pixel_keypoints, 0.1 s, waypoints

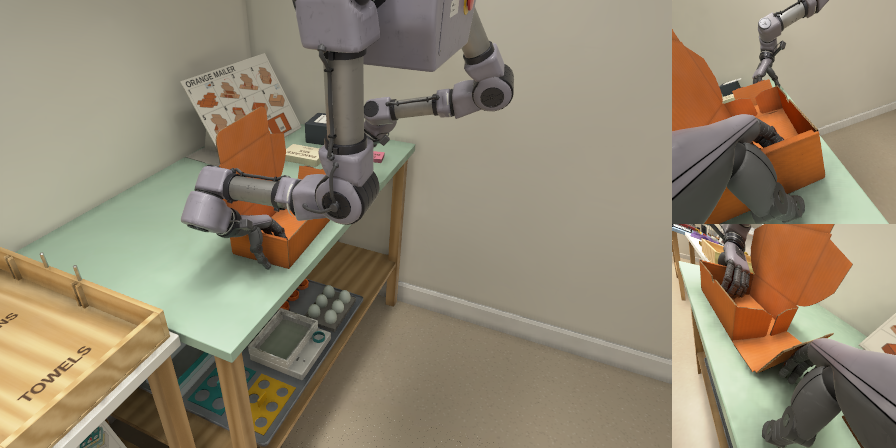R 32 -102 1409, 2 95 32, -99 6 -13, 59, tips 15 10 125, 24 84 126, 5 84 125, -14 85 121, -36 85 109. L -145 71 1142, 37 80 47, -37 59 -72, 56, tips 15 -11 124, 24 -82 125, 5 -82 125, -14 -84 122, -35 -82 109. Base. Camera 1430, -1 -84 -53

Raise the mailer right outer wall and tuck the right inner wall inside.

R505371480516432491489436470t500500500i500501500m500499500r500500500l500500501 L415487504433563502446535498t500500500i500501500m500500500r501505500l500501500 B500500500
